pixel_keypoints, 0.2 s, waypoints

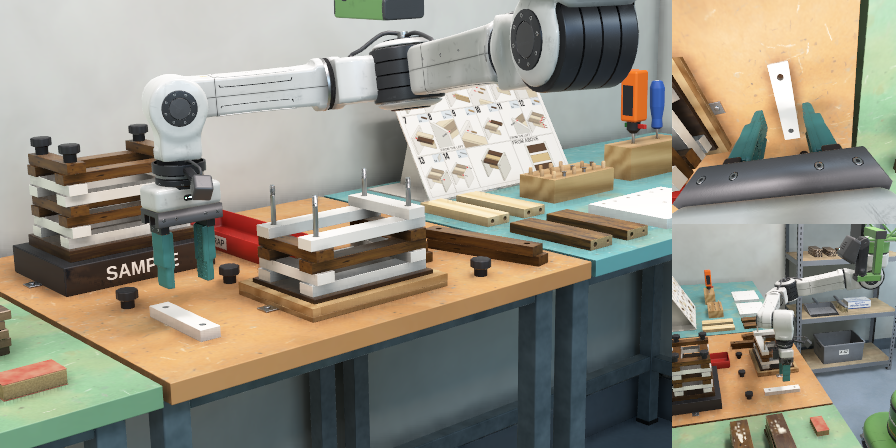R -198 66 1480, 3 97 23, -80 16 -58, 48. Base. Camera 1280, -3 -97 -23

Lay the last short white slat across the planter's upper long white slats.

R344455502371581502327595502 B500500500
